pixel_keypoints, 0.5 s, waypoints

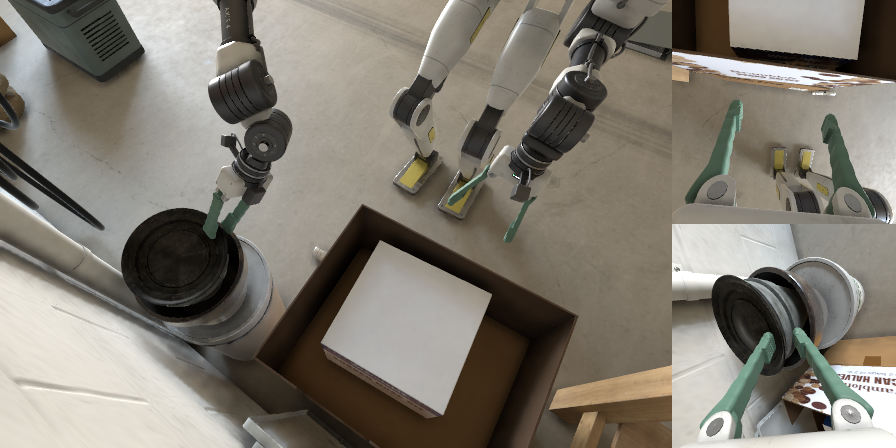R -245 6 809, -52 65 56, 59 -21 78, 29. L 314 -15 830, -24 61 76, -79 -57 21, 124. Camera 1311, -5 -48 -88

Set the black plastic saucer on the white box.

R405443501380505515388501488 L676430500
